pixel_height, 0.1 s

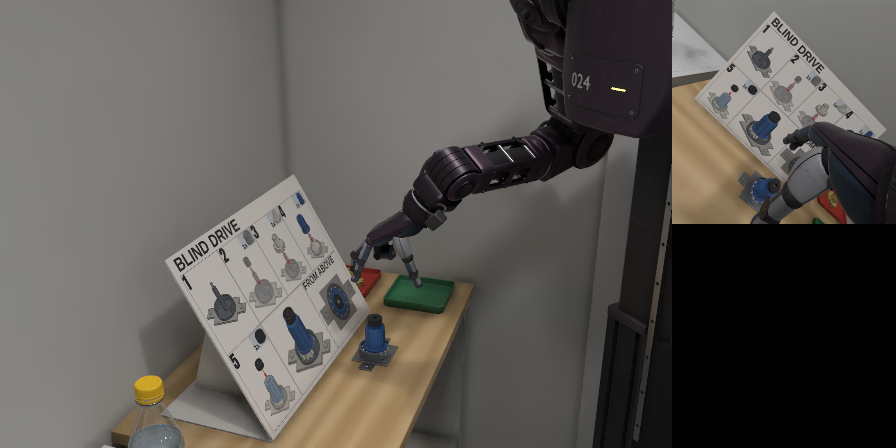R 67 502 1065, 0 100 0, -94 0 33, 81, tips 13 -11 103, 20 89 104, 5 89 105, -8 34 55, -18 32 50. Base. Camera 674, -1 36 93, 100 2 0

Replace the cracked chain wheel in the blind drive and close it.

done
